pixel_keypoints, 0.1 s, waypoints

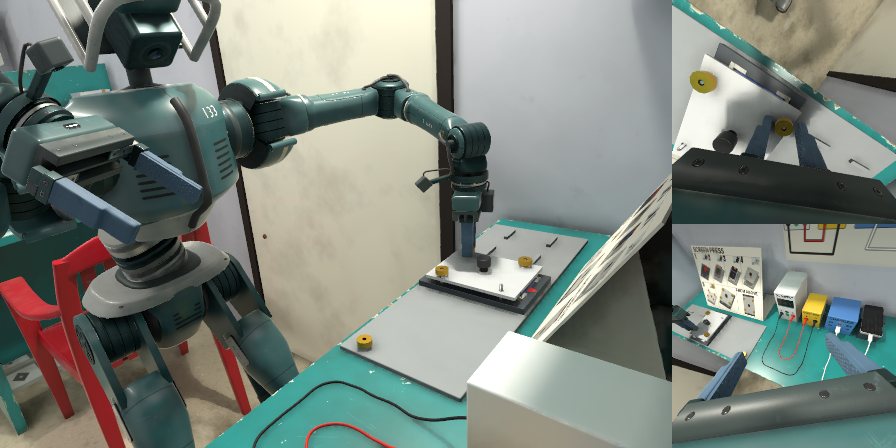R -170 -17 443, 85 53 4, -16 33 -93, 110. L 261 44 900, 10 93 35, 37 -36 86, 33. Base. Camera 1234, -10 -93 -35

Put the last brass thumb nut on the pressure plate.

L631440497632519497629535497 B500499500
